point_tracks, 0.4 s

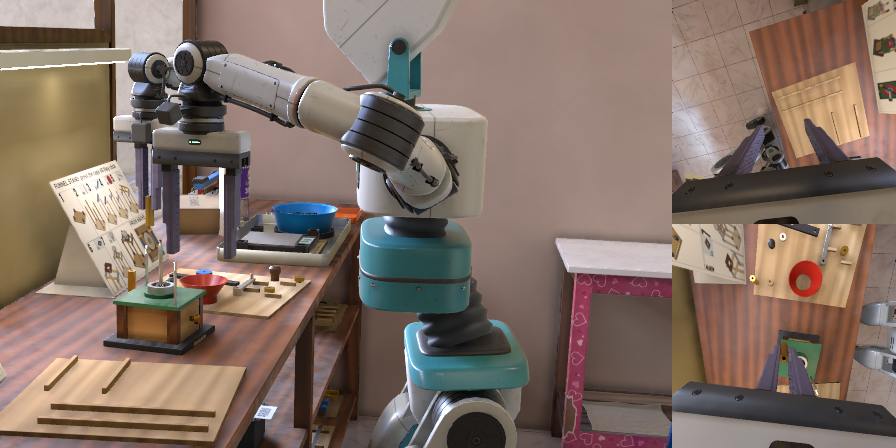R -361 -40 1874, -3 98 19, 97 8 -25, 15. L -191 33 1375, -3 98 19, -97 -7 24, 75. Base. Camera 573, 3 -98 -19
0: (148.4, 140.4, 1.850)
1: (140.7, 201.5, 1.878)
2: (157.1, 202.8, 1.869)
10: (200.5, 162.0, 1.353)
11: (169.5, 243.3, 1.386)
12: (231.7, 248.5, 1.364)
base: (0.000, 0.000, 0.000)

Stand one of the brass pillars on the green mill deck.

0: (145.6, 153.5, 1.827)
1: (139.5, 215.4, 1.853)
2: (152.3, 216.5, 1.846)
10: (200.5, 162.0, 1.353)
11: (169.5, 243.2, 1.387)
12: (231.7, 248.5, 1.364)
